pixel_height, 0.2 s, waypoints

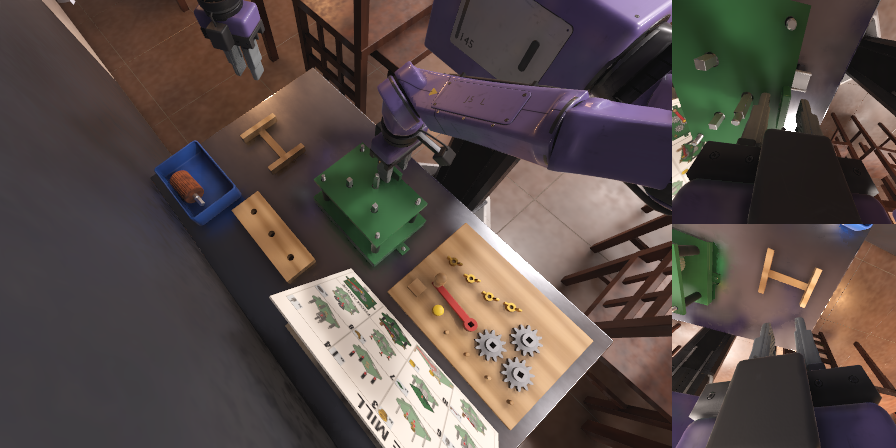R -202 474 506, 0 100 -1, -94 1 35, 28. L 80 598 343, -1 100 0, 77 1 64, 36. Base. Camera 736, -6 93 35, 100 6 0

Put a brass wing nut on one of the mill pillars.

R247067261 L393165149501500499500
